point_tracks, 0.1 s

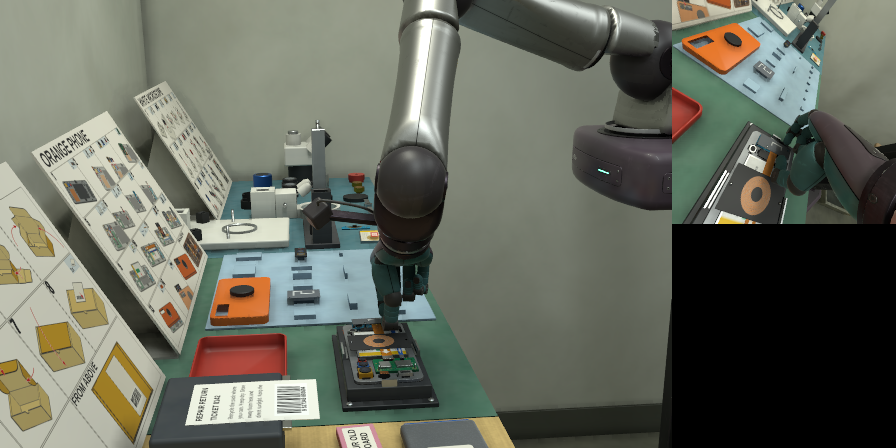R 66 128 997, 2 97 25, -3 -25 97, 10, tips 18 29 107, 18 64 108, 6 43 71, -10 40 63, -22 39 56. Base. Camera 406, -2 -97 -25
0: (386.5, 232.6, 0.967)
1: (388.1, 328.3, 0.982)
2: (385.9, 319.5, 1.011)
3: (0.018, 0.029, 0.107)
4: (0.018, 0.064, 0.108)
5: (0.006, 0.043, 0.071)
6: (-0.010, 0.040, 0.063)
7: (-0.022, 0.039, 0.056)
base: (0.000, 0.000, 0.000)

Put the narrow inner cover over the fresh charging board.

0: (386.1, 230.2, 0.966)
1: (387.7, 326.0, 0.981)
2: (385.4, 317.2, 1.011)
7: (-0.021, 0.039, 0.056)
